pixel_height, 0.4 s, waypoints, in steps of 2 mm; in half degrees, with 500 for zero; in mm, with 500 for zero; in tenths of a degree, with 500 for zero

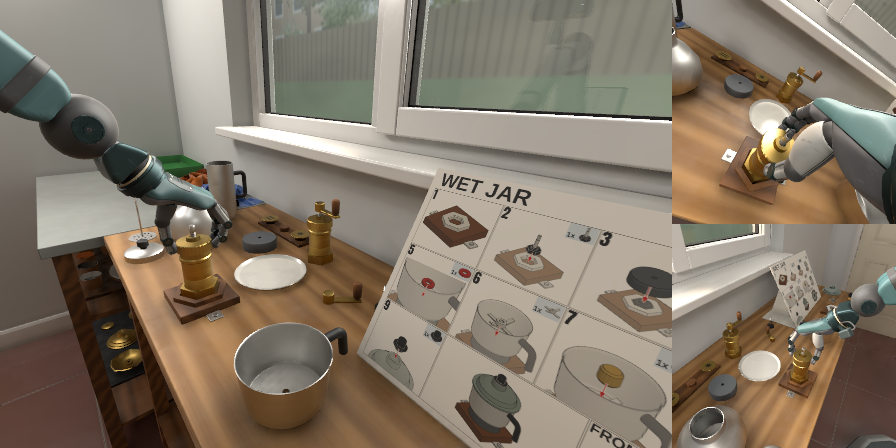R -240 243 524, -10 98 17, 85 0 53, 52, tips 13 13 124, 24 80 125, 7 80 125. Base. Camera 1152, 1 36 93, 100 -2 0

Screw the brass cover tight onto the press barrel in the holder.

R192243454558555518499t500499500i500501500m500501500 B500500500
